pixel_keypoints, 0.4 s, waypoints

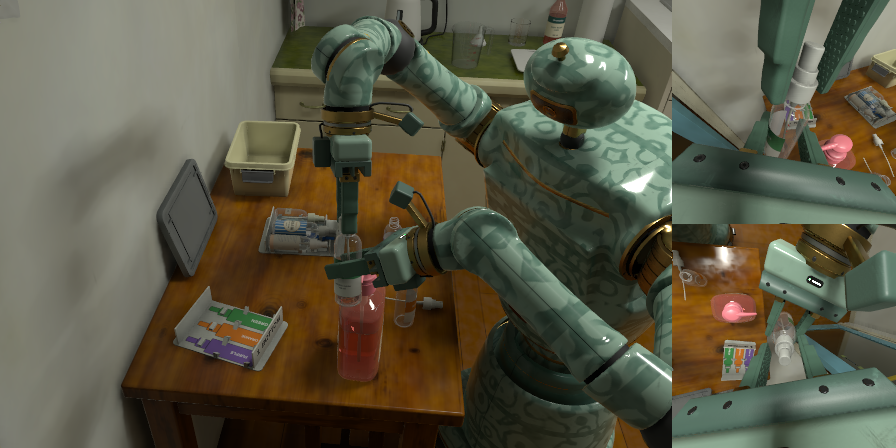R 15 -7 820, 0 95 32, 12 32 -94, 38. L 9 59 846, -82 19 55, 49 -29 82, 36. Base. Camera 1618, 1 -80 -60

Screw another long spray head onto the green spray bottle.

R508368501508489495510504509 L580540500513551498497569502 B500500500
